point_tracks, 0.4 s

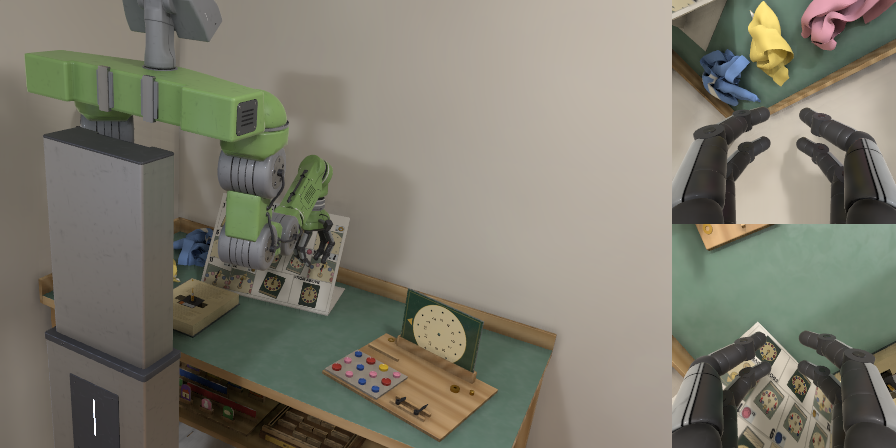R -67 98 1924, -4 96 29, -84 12 -53, 33, tips 18 -25 147, 18 24 147, -18 23 147, -18 -23 147. L -653 -127 2049, -2 77 63, -90 27 -35, 30, tips 18 23 147, 18 -23 147, -18 -23 147, -18 23 147. Base. Camera 1816, 9 -92 -37
0: (312.8, 217.1, 1.889)
1: (319.4, 256.3, 1.938)
2: (303.3, 259.1, 1.910)
3: (0.018, -0.025, 0.147)
4: (0.018, 0.024, 0.147)
5: (-0.018, 0.023, 0.147)
6: (-0.018, -0.023, 0.147)
10: (111.0, 147.3, 1.973)
11: (110.2, 183.0, 2.041)
12: (127.0, 178.9, 2.058)
13: (0.018, 0.023, 0.147)
14: (0.018, -0.023, 0.147)
15: (-0.018, -0.023, 0.147)
16: (-0.018, 0.023, 0.147)
base: (0.000, 0.000, 0.000)

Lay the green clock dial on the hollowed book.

0: (349.4, 218.6, 1.858)
1: (354.1, 257.8, 1.911)
2: (340.2, 261.2, 1.882)
3: (0.018, -0.023, 0.146)
4: (0.018, 0.023, 0.147)
10: (111.1, 147.3, 1.973)
11: (110.3, 182.9, 2.040)
12: (127.0, 178.9, 2.058)
